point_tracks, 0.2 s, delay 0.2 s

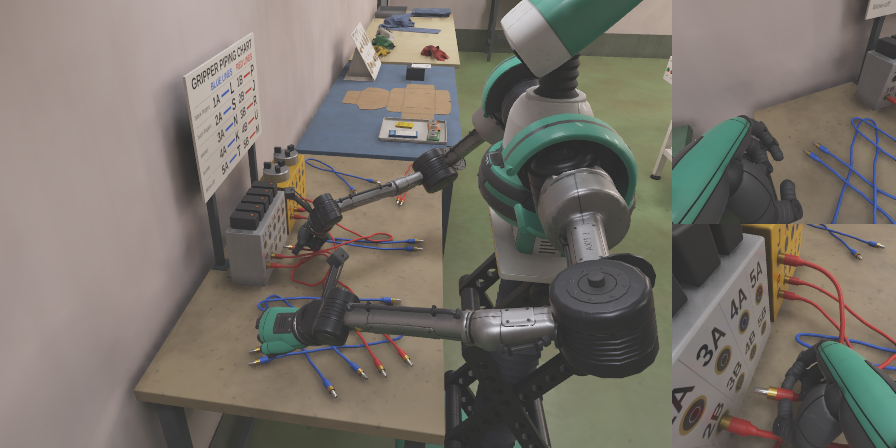R -111 74 1360, -52 76 38, 21 -32 92, 1, tips 15 35 106, 19 56 107, 6 45 63, -10 44 56, -22 42 51. L -80 198 893, 10 48 87, 98 11 -17, 13, tips 18 -27 106, 17 -67 108, 6 -43 74, -10 -40 66, -22 -39 59. Base. Camera 818, 0 -85 -53
0: (316.4, 216.4, 1.314)
1: (292.8, 252.0, 1.350)
2: (295.0, 249.2, 1.369)
3: (0.015, 0.035, 0.106)
4: (0.019, 0.056, 0.107)
5: (0.006, 0.045, 0.063)
6: (-0.010, 0.044, 0.056)
7: (-0.022, 0.042, 0.051)
10: (276.7, 312.5, 0.789)
11: (299.2, 336.1, 0.890)
12: (281.3, 333.3, 0.896)
13: (0.018, -0.027, 0.106)
14: (0.017, -0.067, 0.108)
15: (0.006, -0.043, 0.074)
16: (-0.010, -0.040, 0.066)
17: (-0.022, -0.039, 0.059)
base: (0.000, 0.000, 0.000)

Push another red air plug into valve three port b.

0: (316.1, 217.6, 1.316)
1: (292.5, 252.9, 1.353)
2: (294.7, 250.2, 1.371)
3: (0.019, 0.046, 0.101)
4: (0.021, 0.045, 0.102)
5: (0.006, 0.045, 0.062)
6: (-0.010, 0.044, 0.055)
7: (-0.022, 0.042, 0.050)
10: (276.8, 312.3, 0.789)
11: (299.4, 336.0, 0.890)
12: (281.3, 333.1, 0.896)
